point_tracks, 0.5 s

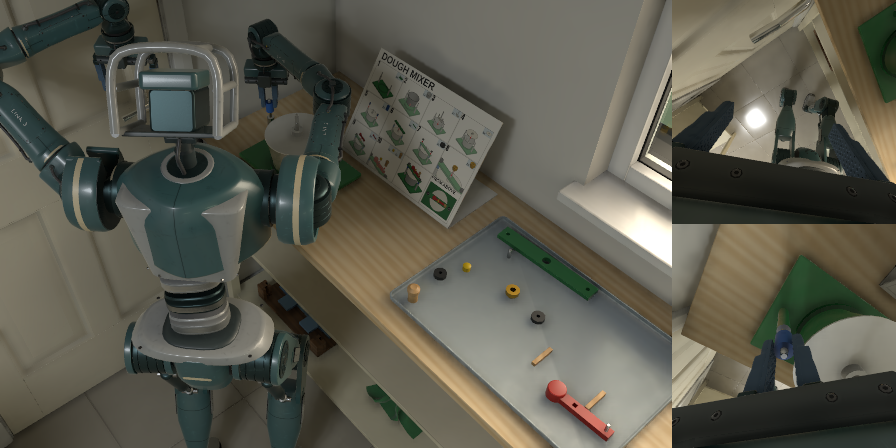R -179 -328 2004, 1 70 72, 100 5 -6, 20. L -472 -319 1720, 1 69 73, 100 6 -7, 110. Base. Camera 2203, -1 -69 -73
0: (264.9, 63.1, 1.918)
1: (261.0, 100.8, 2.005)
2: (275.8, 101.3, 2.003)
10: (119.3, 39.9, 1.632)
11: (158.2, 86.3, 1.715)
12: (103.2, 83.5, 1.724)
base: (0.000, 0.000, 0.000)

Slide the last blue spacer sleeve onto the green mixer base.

0: (265.4, 67.2, 1.927)
1: (265.2, 104.6, 2.014)
2: (272.5, 104.9, 2.012)
10: (119.3, 39.9, 1.632)
11: (158.2, 86.3, 1.715)
12: (103.2, 83.4, 1.724)
